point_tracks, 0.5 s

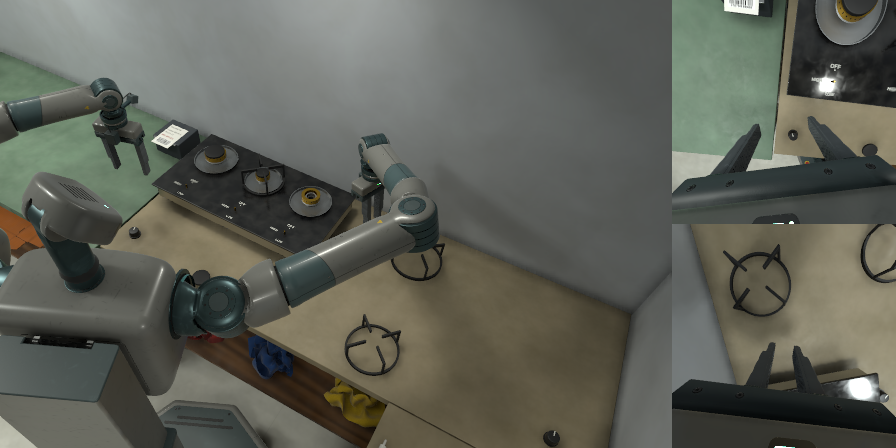R 109 -15 1523, 3 72 69, -75 47 -46, 33. L -624 -174 1541, -4 66 75, 97 21 -13, 87. Base. Camera 2116, 4 -66 -75
0: (372.2, 187.2, 1.440)
1: (377.4, 213.9, 1.535)
2: (364.9, 222.0, 1.510)
10: (119.8, 134.8, 1.451)
11: (146.8, 169.5, 1.534)
12: (114.7, 162.6, 1.548)
base: (0.000, 0.000, 0.000)

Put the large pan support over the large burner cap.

0: (398.6, 210.2, 1.432)
1: (399.3, 230.8, 1.538)
2: (399.9, 244.2, 1.503)
10: (119.8, 134.8, 1.451)
11: (146.9, 169.5, 1.534)
12: (114.7, 162.6, 1.548)
